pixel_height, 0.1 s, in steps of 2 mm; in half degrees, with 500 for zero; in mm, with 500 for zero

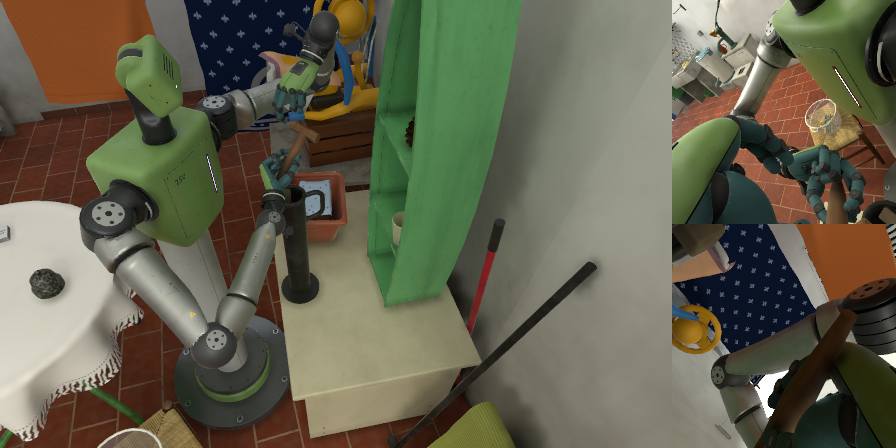R -121 750 954, 60 -35 72, -74 9 66, 17, tips 14 29 124, 23 58 125, 5 64 126, -10 43 56, -22 42 51. L -115 616 967, -6 99 -10, 62 12 78, 50, tips 15 -14 124, 24 -80 126, 7 -80 125, -10 -40 67, -21 -39 59. Camera 1411, 0 73 68, 100 0 0

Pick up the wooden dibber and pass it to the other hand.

R291159329505499493485t498511497i500498500m500492496r500500500l500500500 L292114396493497505499t500501500i500500500m500499500r500500500l500500500
